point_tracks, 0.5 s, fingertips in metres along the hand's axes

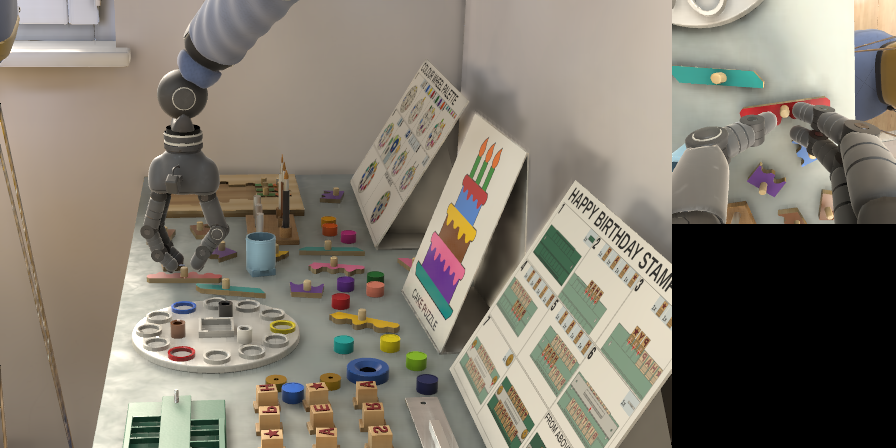R -240 53 1790, -2 95 30, -99 -7 14, 16, tips 0 -20 176, 15 19 178, -15 18 178. Camera 648, 2 -95 -31
0: (183.2, 183.6, 1.754)
1: (195.5, 256.7, 1.788)
2: (173.7, 255.1, 1.793)
3 thumb: (0.000, -0.020, 0.176)
4 index: (0.015, 0.019, 0.178)
5 middle: (-0.015, 0.018, 0.178)

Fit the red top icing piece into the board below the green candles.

0: (183.3, 187.5, 1.755)
1: (195.7, 260.5, 1.789)
2: (173.9, 258.8, 1.794)
3 thumb: (0.000, -0.020, 0.177)
